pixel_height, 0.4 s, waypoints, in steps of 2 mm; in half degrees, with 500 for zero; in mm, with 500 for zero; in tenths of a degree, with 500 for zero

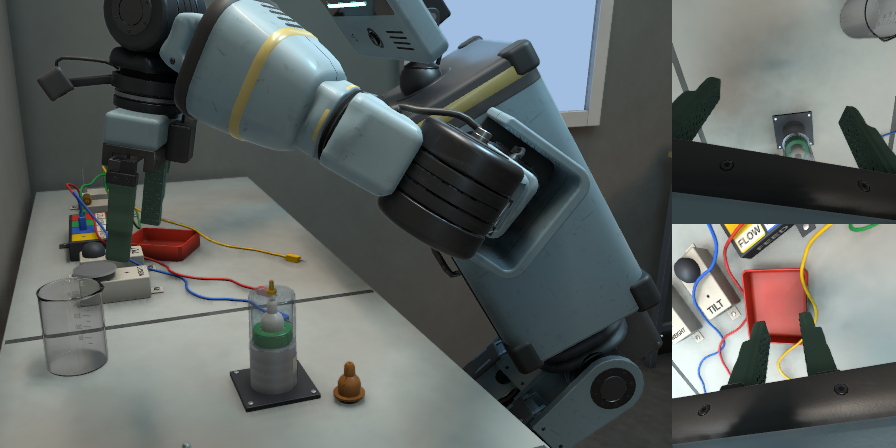R -323 256 1226, -22 96 -18, -3 18 98, 28. L -198 198 640, -17 99 -1, -2 1 100, 110. Base. Camera 1273, 0 29 96, 100 -1 0

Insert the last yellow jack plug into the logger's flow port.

R218173505494522452500 L135228538 B500500500
